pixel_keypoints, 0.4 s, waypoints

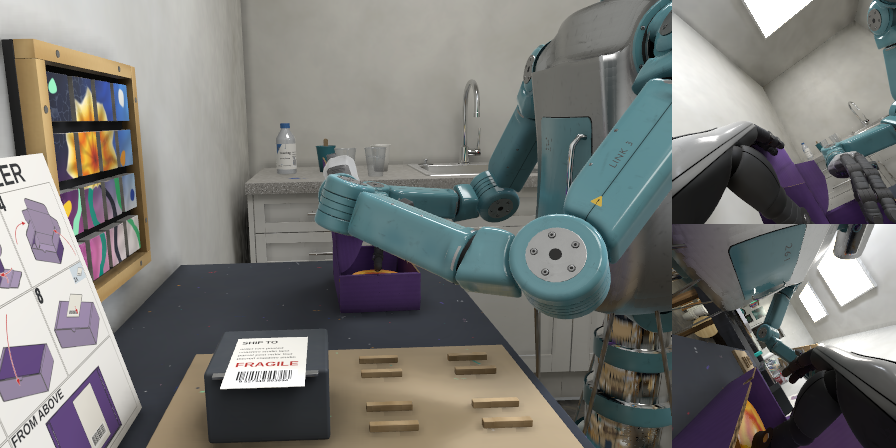R 90 52 1026, -14 81 -57, 22 -54 -81, 81, tips 16 0 124, 21 96 125, 4 96 126. L 21 -42 959, 9 40 91, 22 88 -41, 96, tips 15 14 122, 21 -105 124, 4 -105 125. Base. Camera 322, -2 -98 -18

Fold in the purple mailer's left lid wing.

R553464504540563509557516498t502485496i500500500m500500499 L510411471521512473507421475t502495502i501500500m501499500 B500500500
